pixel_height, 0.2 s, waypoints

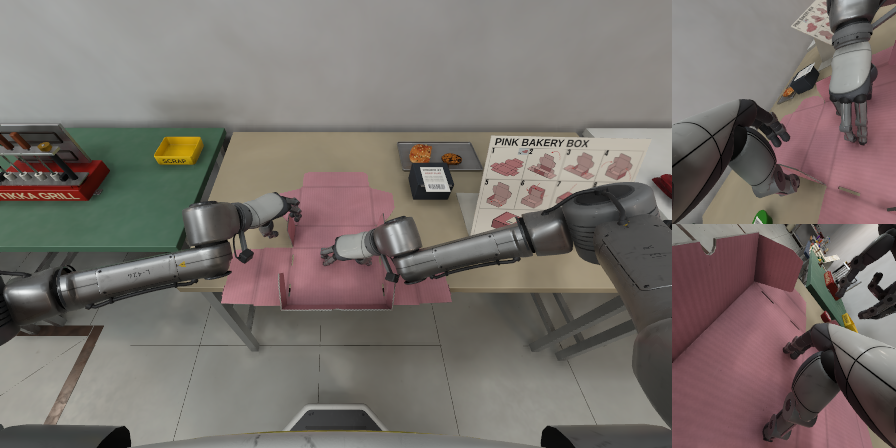R 33 715 419, 1 97 25, -99 -3 13, 104, tips 9 -9 132, 26 113 135, 7 112 135, -11 44 71. L -133 595 460, 12 95 30, -70 29 -65, 51, tips 13 -18 134, 25 -85 135, 7 -85 135, -11 -43 71. Base. Head 0 52. Camera 730, 0 79 62, 100 0 0

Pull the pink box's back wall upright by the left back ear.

R347263008499500499487t501503501i503494502m500502500r500500500 L284219136499517508491t500499500i500502500m500501500r500500499 B500500500
